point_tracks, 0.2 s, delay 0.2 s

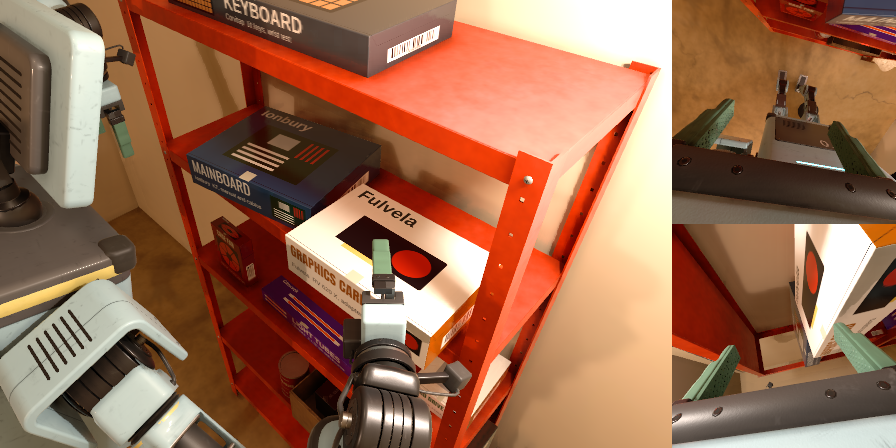R 58 79 632, 4 -57 82, 3 82 57, 110. L -435 -165 926, 1 75 66, 71 46 -53, 110. Camera 1822, -1 -75 -66
0: (381.7, 355.2, 0.534)
1: (379.7, 243.9, 0.595)
2: (377.3, 317.6, 0.669)
10: (89.4, 79.1, 0.847)
11: (127.2, 150.4, 0.891)
12: (96.3, 126.0, 0.961)

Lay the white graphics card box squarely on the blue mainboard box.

0: (409.3, 416.7, 0.583)
1: (385.9, 307.1, 0.631)
2: (381.4, 363.2, 0.716)
10: (90.1, 79.2, 0.847)
11: (127.7, 150.5, 0.892)
12: (96.7, 126.0, 0.961)
